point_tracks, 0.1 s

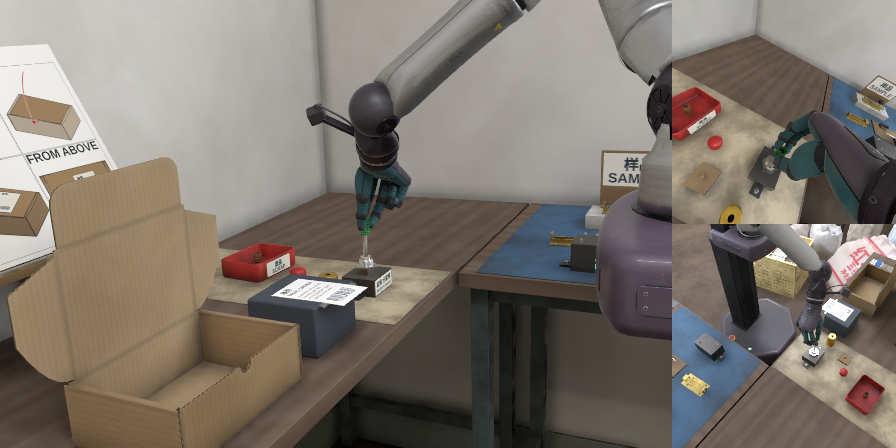R 48 -6 1240, -20 92 35, 40 -25 88, 8, tips 15 36 124, 24 59 125, 6 60 125, -10 43 56, -22 42 51. Base. Camera 431, -6 -97 -25
0: (379.5, 150.5, 1.198)
1: (360.6, 221.3, 1.228)
2: (367.0, 217.1, 1.253)
3: (0.015, 0.036, 0.124)
4: (0.024, 0.059, 0.125)
5: (0.006, 0.060, 0.125)
6: (-0.010, 0.043, 0.056)
7: (-0.022, 0.042, 0.051)
base: (0.000, 0.000, 0.000)

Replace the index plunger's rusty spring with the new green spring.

0: (379.8, 166.9, 1.205)
1: (362.0, 236.2, 1.239)
2: (366.4, 233.0, 1.256)
3: (0.016, 0.048, 0.120)
4: (0.023, 0.053, 0.123)
5: (0.006, 0.053, 0.122)
